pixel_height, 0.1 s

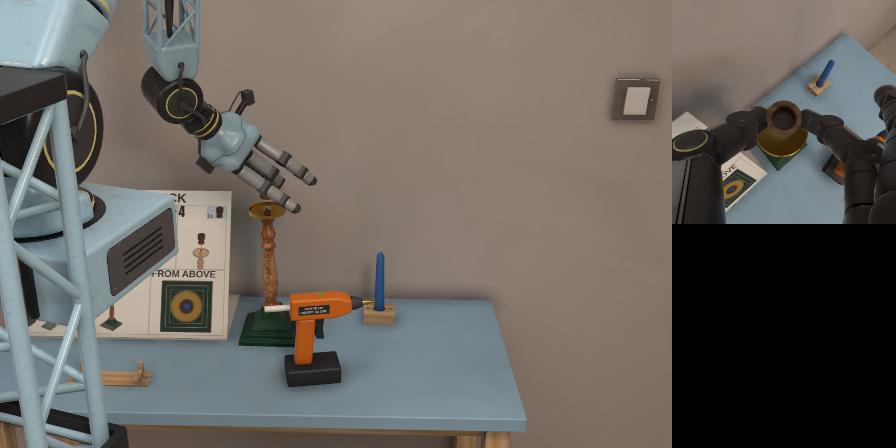R -133 542 1485, 49 72 50, 71 1 -71, 26, tips 0 -26 175, 30 95 176, 0 23 177, -30 102 174. Camera 878, 0 39 92, 100 0 0

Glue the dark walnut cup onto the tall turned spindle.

R264179334500500500485t500517493i500500500m500473489r500506495
